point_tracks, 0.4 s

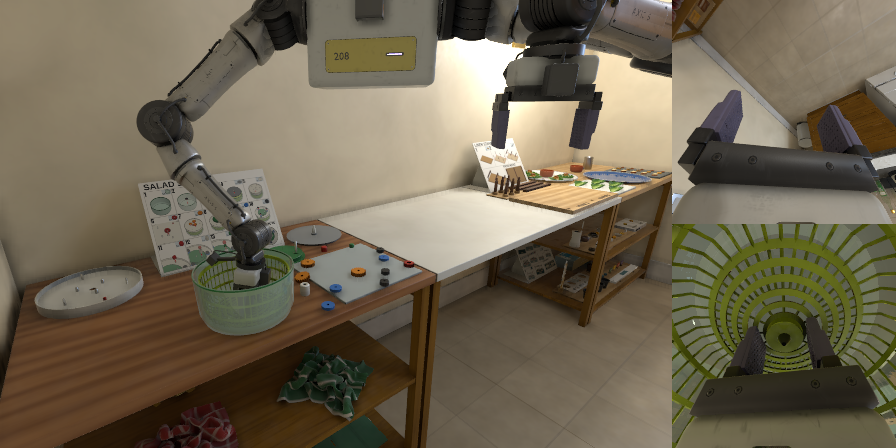R -218 194 897, -13 94 32, 5 -32 95, 52. L 284 -119 502, 1 95 32, 98 4 -17, 94. Base. Camera 498, -1 -95 -32
0: (250.0, 256.9, 0.858)
1: (243.4, 308.3, 0.863)
2: (251.6, 293.3, 0.931)
10: (553.3, 43.1, 0.464)
11: (582.5, 138.3, 0.493)
12: (494.5, 138.0, 0.512)
base: (0.000, 0.000, 0.000)

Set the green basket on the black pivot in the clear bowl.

0: (249.1, 241.8, 0.849)
1: (243.8, 291.6, 0.864)
2: (249.5, 281.8, 0.911)
10: (553.2, 43.2, 0.464)
11: (582.5, 138.3, 0.493)
12: (494.5, 138.0, 0.512)
